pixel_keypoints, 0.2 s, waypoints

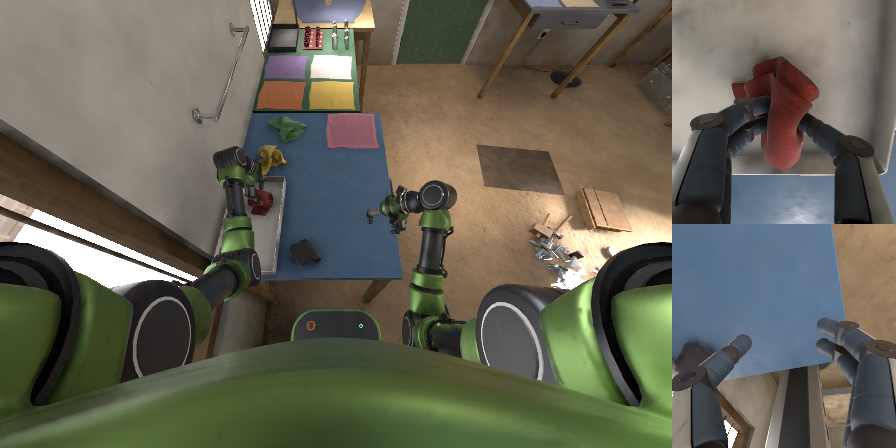R 159 2 765, -14 41 90, 96 29 1, 66, tips 0 -42 145, 12 41 147, -12 41 146. L -317 -121 919, -5 58 81, 31 -76 57, 18, tips 0 16 144, 12 -18 146, -12 -19 146. Base. Head 0 63. Camera 1575, 0 -45 -89

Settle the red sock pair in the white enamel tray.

R558474500534495500556504500t500500500i500499500m500499500 L411425477423451483420457495t500498499i500502499m500502499 E501500
